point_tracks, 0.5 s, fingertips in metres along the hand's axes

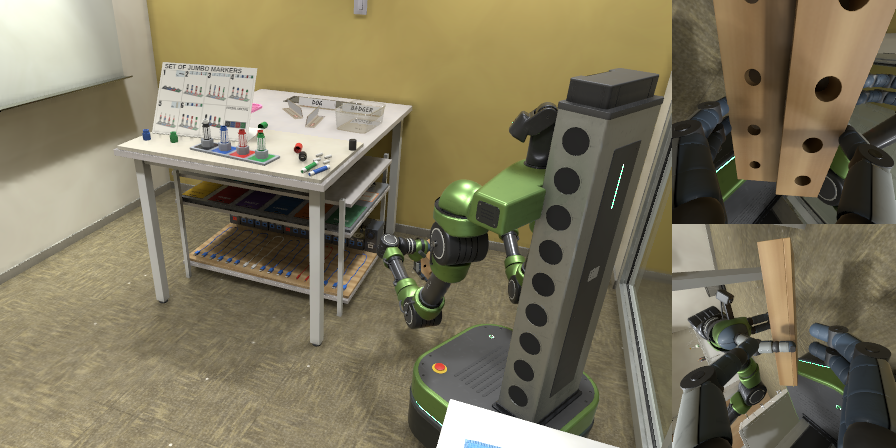R 455 80 2067, -76 65 6, 58 64 50, 55, tips 0 -37 145, 12 36 146, -12 35 146. L 385 163 2050, 65 58 50, 71 -69 -12, 104, tips 0 61 147, 12 -61 147, -12 -61 147. Base. Camera 1437, 2 -89 -45
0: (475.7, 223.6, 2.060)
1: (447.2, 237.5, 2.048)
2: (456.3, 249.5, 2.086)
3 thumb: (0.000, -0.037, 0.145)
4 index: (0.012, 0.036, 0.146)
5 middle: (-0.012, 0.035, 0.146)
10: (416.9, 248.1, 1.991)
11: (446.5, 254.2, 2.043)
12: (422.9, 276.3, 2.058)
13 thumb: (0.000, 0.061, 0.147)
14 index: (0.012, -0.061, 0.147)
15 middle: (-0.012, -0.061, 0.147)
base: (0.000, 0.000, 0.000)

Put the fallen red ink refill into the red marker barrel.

0: (477.3, 223.3, 2.074)
1: (449.5, 238.1, 2.070)
2: (457.1, 247.8, 2.098)
3 thumb: (0.000, -0.027, 0.145)
4 index: (0.012, 0.026, 0.146)
5 middle: (-0.012, 0.025, 0.146)
10: (417.4, 246.5, 1.986)
11: (444.8, 255.5, 2.042)
12: (423.2, 274.2, 2.052)
13 thumb: (0.000, 0.026, 0.148)
14 index: (0.012, -0.023, 0.146)
15 middle: (-0.012, -0.022, 0.146)
